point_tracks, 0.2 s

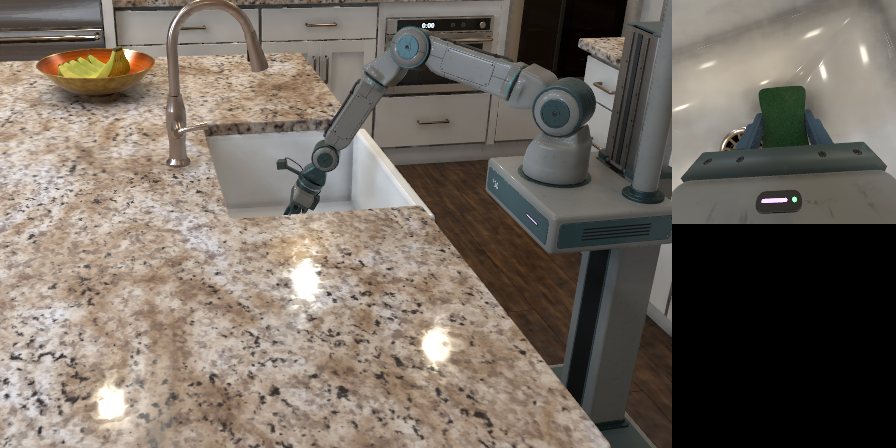R -136 1 2246, -50 78 37, 0 -43 90, 55. Camera 1012, 3 -90 -43
0: (305.5, 187.0, 2.202)
1: (282.7, 229.5, 2.212)
2: (284.1, 217.2, 2.280)

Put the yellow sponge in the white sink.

0: (305.5, 194.2, 2.210)
1: (282.6, 236.3, 2.221)
2: (284.1, 224.1, 2.288)
